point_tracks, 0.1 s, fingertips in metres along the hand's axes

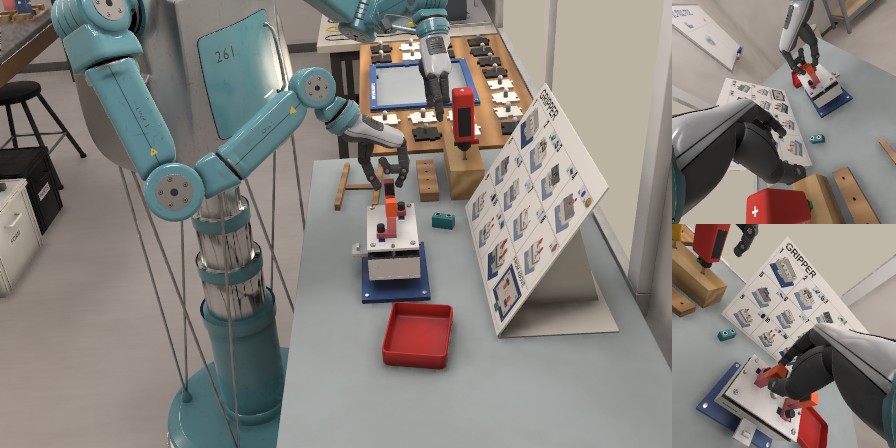R 92 -75 1344, 14 86 50, 99 -11 -11, 12, tips 15 28 124, 15 66 125, 6 44 73. L 196 -230 1498, 9 86 51, -15 -49 86, 37, tips 15 -11 124, 15 -82 126, 6 -44 75. Base. Camera 1599, -9 -86 -51
0: (379.0, 118.1, 1.284)
1: (377.8, 181.6, 1.346)
2: (395.9, 179.6, 1.342)
3 thumb: (0.015, 0.028, 0.124)
4 index: (0.015, 0.066, 0.125)
5 middle: (0.006, 0.044, 0.073)
10: (432.5, 47.6, 1.437)
11: (430.3, 101.5, 1.523)
12: (437.7, 111.9, 1.474)
13 thumb: (0.015, -0.011, 0.124)
14 index: (0.015, -0.082, 0.126)
15 middle: (0.006, -0.044, 0.075)
base: (0.000, 0.000, 0.000)

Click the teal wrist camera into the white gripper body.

0: (377.3, 108.4, 1.272)
1: (375.8, 173.0, 1.334)
2: (394.3, 170.9, 1.330)
10: (433.2, 55.6, 1.437)
11: (429.7, 109.3, 1.522)
12: (439.6, 119.6, 1.474)
13 thumb: (0.015, -0.012, 0.124)
14 index: (0.015, -0.083, 0.126)
